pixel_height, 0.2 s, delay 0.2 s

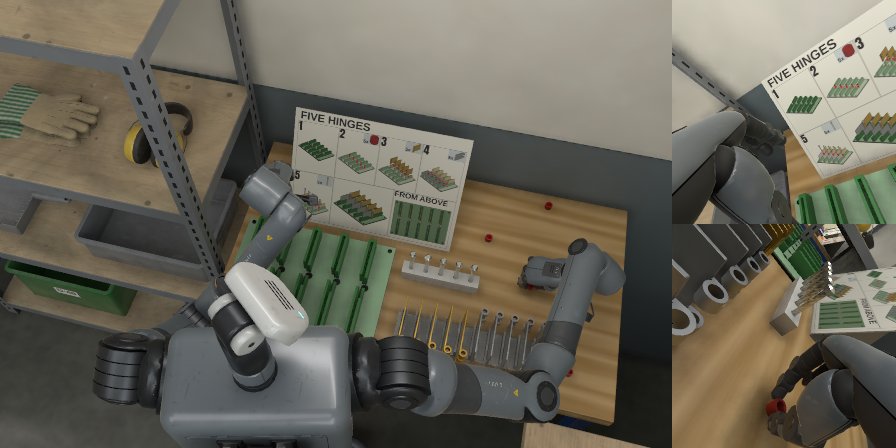R 422 1510 707, 4 97 24, -94 -5 34, 2, tips 16 34 123, 25 62 125, 6 44 68, -13 40 60. L -149 1253 795, 0 100 0, 0 0 -100, 96, tips 17 13 122, 29 -106 123, 6 -107 125, -18 -107 121. Base. Camera 1537, -3 86 50, 100 3 0

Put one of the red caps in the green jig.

R519281067500501500498t501507498i500494498m500501497r500502498 L283198284 B500500500
